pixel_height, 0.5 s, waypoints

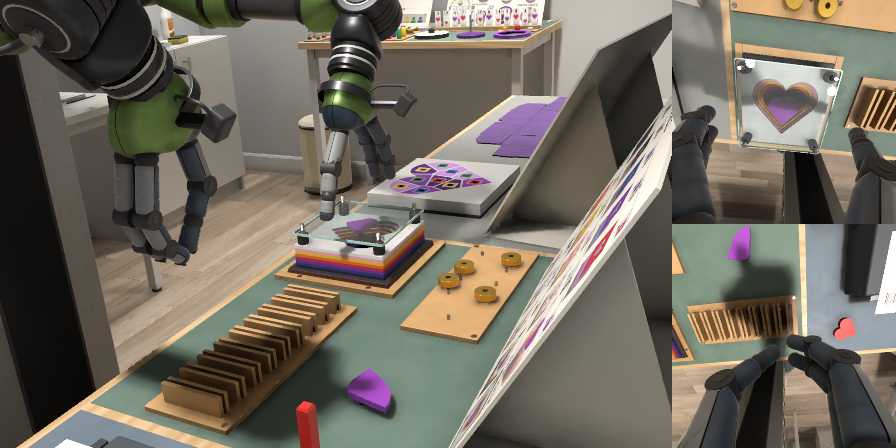R -162 243 618, 0 100 0, -49 0 -87, 7, tips 0 -13 145, 12 11 146, -12 11 146. L 1 310 927, 0 100 2, -47 2 -88, 126, tips 0 81 142, 12 -79 143, -12 -80 143. Base. Camera 414, -3 36 93, 100 8 0

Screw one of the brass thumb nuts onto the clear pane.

R177241171500500500501t500500500i500499500m500499500 L375193105500480499471t500476503i500523503m500524503 B500500500
